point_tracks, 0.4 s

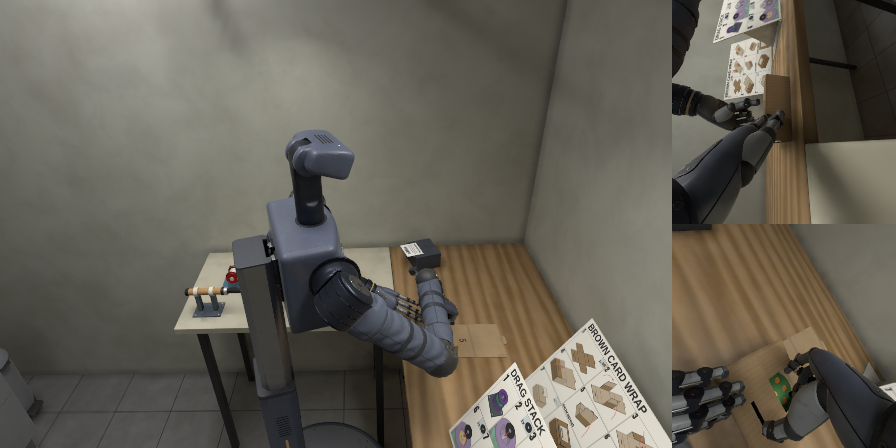R 344 343 1551, -15 91 39, 91 -2 41, 50, tips 15 2 124, 15 91 125, 6 43 74, -10 40 66, -22 39 60. L 238 322 1677, 66 41 63, -56 -28 78, 30, tips 56 -104 74, 27 -144 97, 4 -154 101, -18 -145 97, -40 -123 85. Base. Camera 1192, -6 -85 -52
0: (444.9, 294.0, 1.505)
1: (427.7, 325.2, 1.537)
2: (444.6, 322.8, 1.566)
3: (0.015, 0.002, 0.124)
4: (0.015, 0.091, 0.125)
5: (0.006, 0.043, 0.074)
6: (-0.010, 0.040, 0.066)
7: (-0.022, 0.039, 0.060)
10: (380.3, 300.8, 1.602)
11: (395.4, 307.8, 1.697)
12: (404.6, 313.6, 1.658)
13: (0.056, -0.104, 0.074)
14: (0.027, -0.144, 0.097)
15: (0.004, -0.154, 0.101)
16: (-0.018, -0.145, 0.097)
17: (-0.040, -0.123, 0.085)
base: (0.000, 0.000, 0.000)

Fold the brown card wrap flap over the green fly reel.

0: (461.8, 290.4, 1.491)
1: (446.9, 321.7, 1.527)
2: (458.4, 320.1, 1.547)
3: (0.016, 0.016, 0.107)
4: (0.016, 0.076, 0.108)
5: (0.006, 0.043, 0.075)
7: (-0.021, 0.039, 0.060)
10: (381.2, 302.0, 1.604)
11: (396.8, 309.3, 1.696)
12: (403.2, 313.7, 1.669)
14: (0.025, -0.145, 0.096)
15: (0.015, -0.141, 0.114)
16: (-0.018, -0.144, 0.097)
